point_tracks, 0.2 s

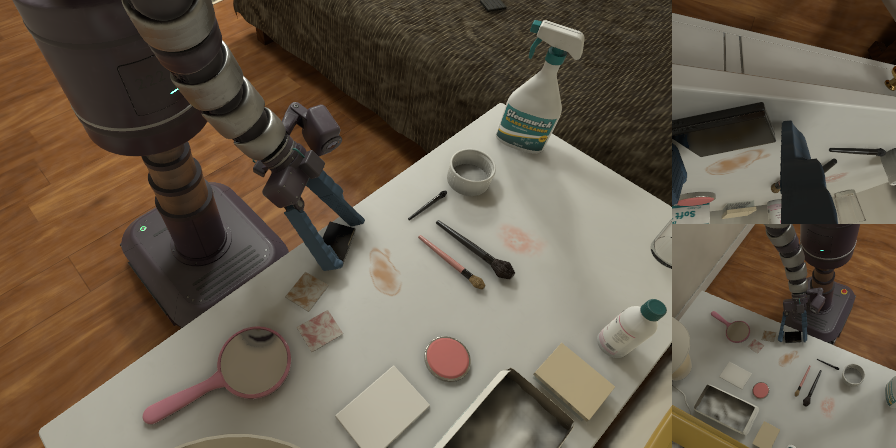R 32 -3 897, 64 58 50, 32 -79 51, 92. Camera 745, 0 -59 -81
0: (309.3, 180.9, 0.837)
1: (342.7, 245.9, 0.868)
2: (361.1, 198.3, 0.926)

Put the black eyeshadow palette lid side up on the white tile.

0: (308.2, 182.8, 0.834)
1: (343.3, 245.0, 0.868)
2: (359.7, 201.5, 0.920)
